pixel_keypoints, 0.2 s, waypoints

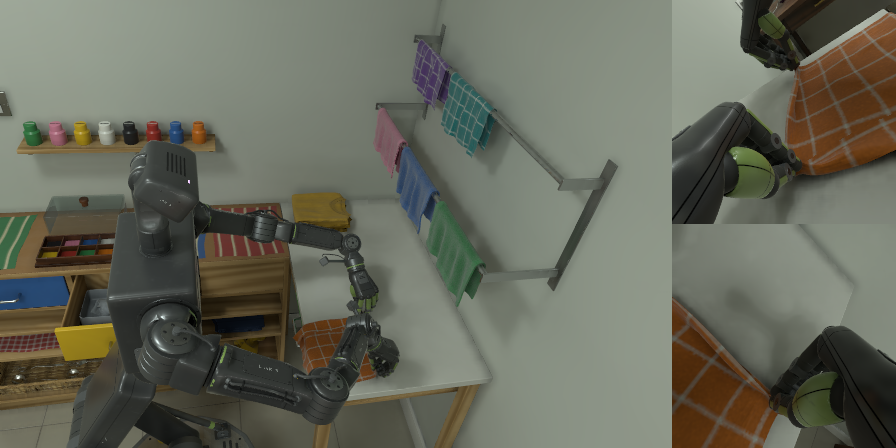R 120 411 1434, -19 80 57, 93 -3 35, 0, tips 14 38 125, 18 47 124, 4 47 126, -13 47 122, -28 49 109. L 78 287 1597, 0 91 41, -45 -37 81, 0, tips 14 -46 123, 23 -47 125, 4 -51 128, -13 -47 122, -27 -49 109. Base. Camera 1383, 10 -79 -60

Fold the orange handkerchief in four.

R552669503539710503545709503t504524490i502489496m501494497r500501500l500500500 L525585502523629503526634503t504481491i497510495m501510495r500500500l500500500
